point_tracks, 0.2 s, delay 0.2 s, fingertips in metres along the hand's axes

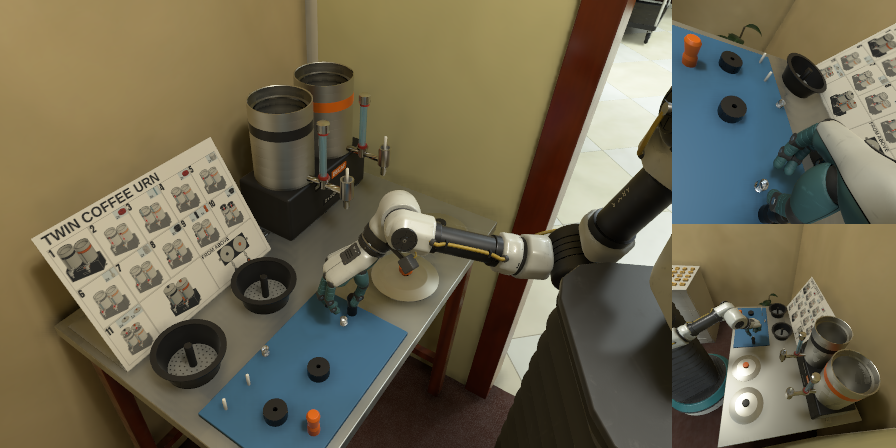R 17 158 1001, 0 77 64, -96 17 -20, 23, tips 15 28 124, 23 66 125, 6 66 125, -10 40 66, -21 39 59. Base. Camera 833, 1 -77 -64
0: (344.5, 259.0, 0.924)
1: (354.0, 300.4, 1.006)
2: (333.1, 304.7, 0.997)
3 thumb: (0.015, 0.028, 0.124)
4 index: (0.023, 0.066, 0.125)
5 middle: (0.006, 0.066, 0.125)
6 ring: (-0.010, 0.040, 0.066)
7 little: (-0.021, 0.039, 0.059)
base: (0.000, 0.000, 0.000)

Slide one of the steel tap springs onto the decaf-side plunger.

0: (344.3, 262.9, 0.930)
1: (353.8, 303.7, 1.011)
2: (333.0, 308.0, 1.002)
7 little: (-0.021, 0.039, 0.060)
